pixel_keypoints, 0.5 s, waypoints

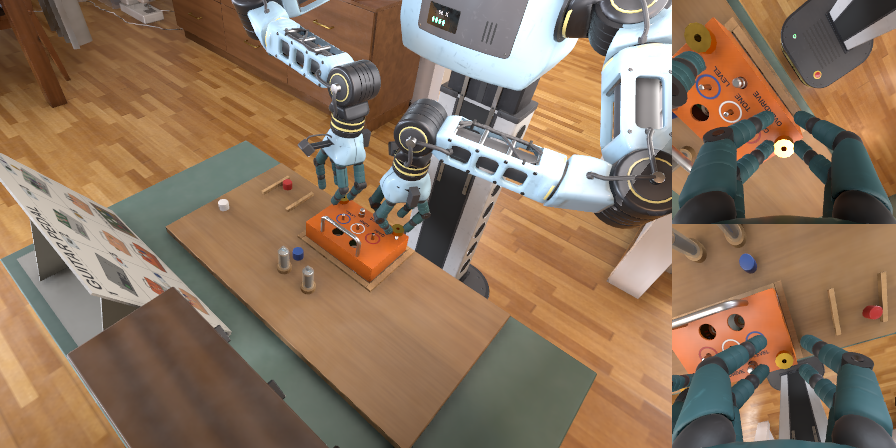R 2 -70 852, -13 73 67, -50 -63 59, 34, tips 19 -25 131, 19 25 131, -19 25 131, -19 -25 131. L 114 -8 820, -7 63 77, 98 -10 17, 19, tips 19 18 131, 19 -18 131, -19 -18 131, -19 18 131. Base. Camera 665, 5 -71 -71

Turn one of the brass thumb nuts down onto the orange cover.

R508368500506457502494435498t500500500i500500500m500500500r500500499 L569432509566496507549499508t500499500i500500499m500504499r500496499 B500500500
